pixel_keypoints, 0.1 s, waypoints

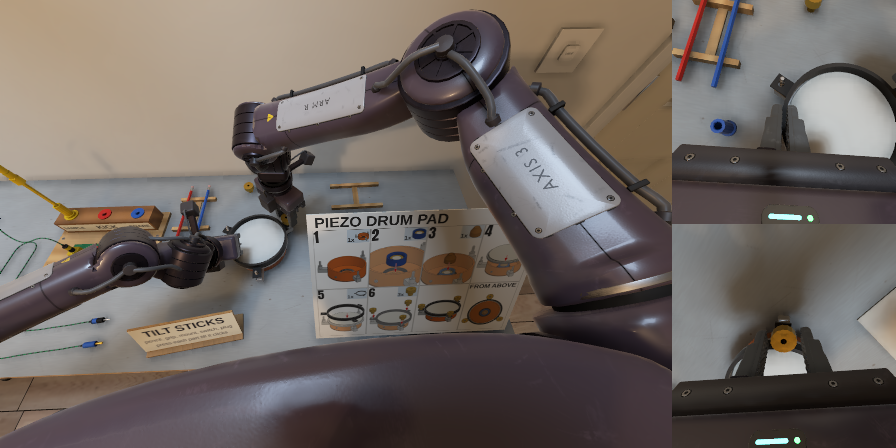R -125 -18 664, 0 54 84, 75 55 -35, 36. L -266 42 635, -10 -10 99, 99 -13 8, 5. Base. Camera 1426, 0 -53 -85

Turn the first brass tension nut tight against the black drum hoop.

R441441500438486487461489514 L371539497393523497386525498 B500501500
